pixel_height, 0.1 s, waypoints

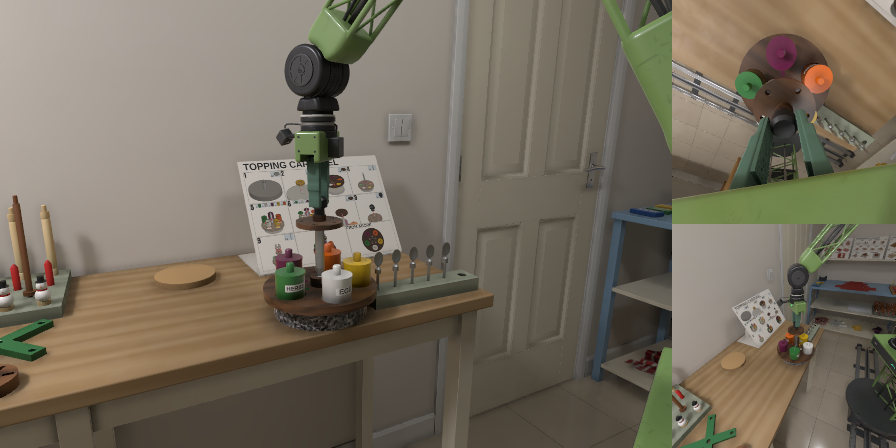R -33 163 836, 0 100 0, 32 0 95, 30. Base. Camera 376, 0 23 97, 100 0 0

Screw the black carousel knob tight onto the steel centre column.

R318205213500512500510 B500500500
